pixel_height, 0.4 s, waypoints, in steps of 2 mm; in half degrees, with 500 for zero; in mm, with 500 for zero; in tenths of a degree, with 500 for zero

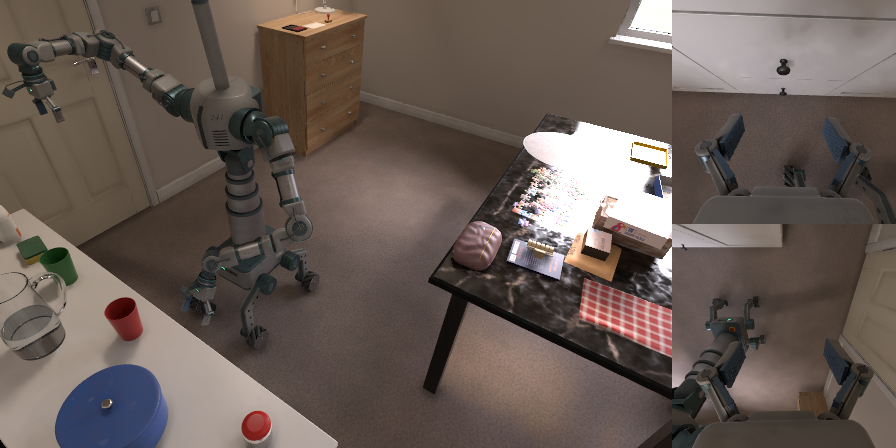R -997 664 1365, 0 100 0, -84 0 54, 96. L -469 1185 898, -32 82 -47, -82 1 58, 96. Base. Camera 1735, 2 64 77, 100 -3 0

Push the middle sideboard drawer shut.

done
